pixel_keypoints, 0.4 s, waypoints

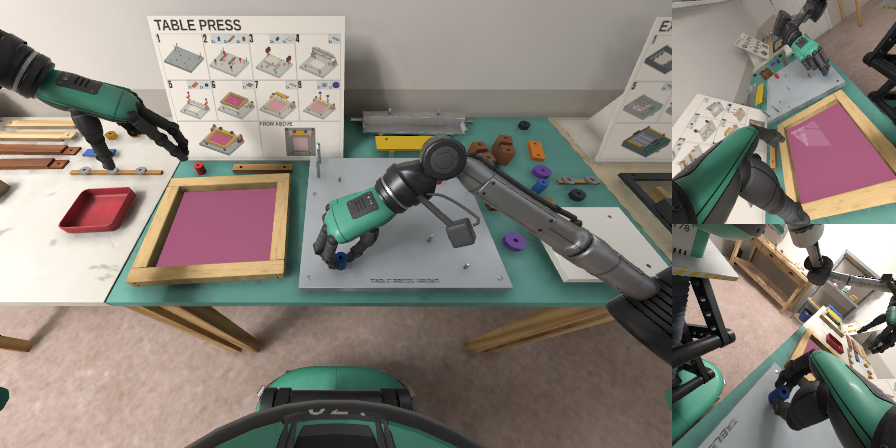R 10 59 426, -14 62 77, -96 11 -26, 12, tips 15 33 123, 23 60 125, 6 60 125, -10 42 56, -22 42 51. L -328 -114 423, 0 57 82, -97 21 -15, 96, tips 15 12 123, 24 -105 124, 6 -106 125, -10 -40 66, -21 -39 60. Base. Head 0 46. Camera 440, 0 -57 -82

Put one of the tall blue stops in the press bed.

R519483508511549503500552510t503522492i498488496m500491496r499500501l500500500 L253293499t500500500i499500500m500500500r500499501l501501501
